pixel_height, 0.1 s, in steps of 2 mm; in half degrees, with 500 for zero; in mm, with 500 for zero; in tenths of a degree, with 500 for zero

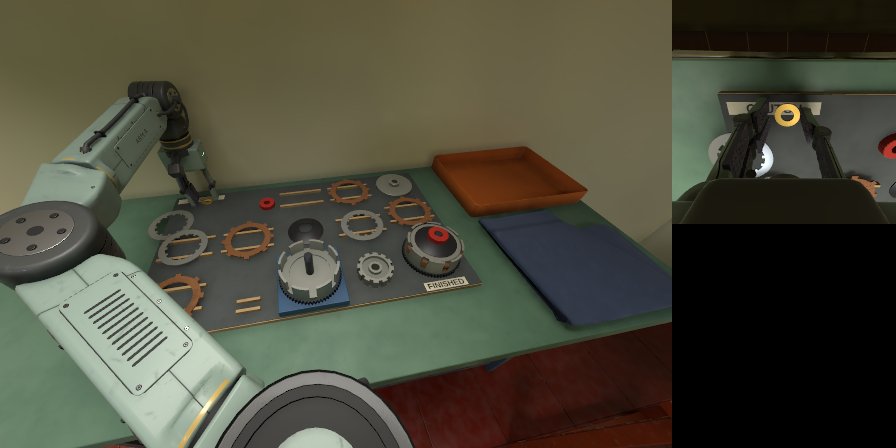R -357 434 533, 1 100 0, 98 -1 19, 42. Base. Camera 1314, 0 71 70, 100 0 0

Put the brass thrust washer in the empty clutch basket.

R194196439500500501500 B500500500
